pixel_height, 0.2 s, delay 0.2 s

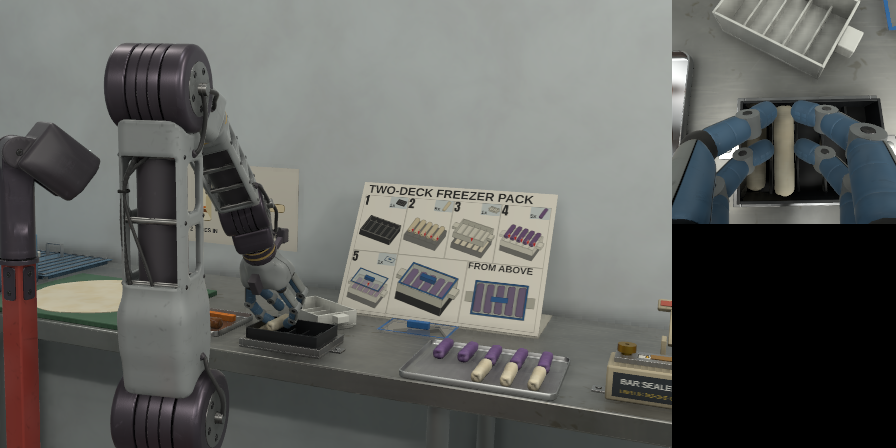R -88 378 1456, 23 82 53, 92 -1 -39, 11, tips 18 -13 146, 18 14 146, -18 16 146, -18 -17 146. Base. Camera 432, 0 14 99, 100 -3 0

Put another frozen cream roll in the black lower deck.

R281312054500500500514t500493501i500507501m500504500r500496501 B500500500
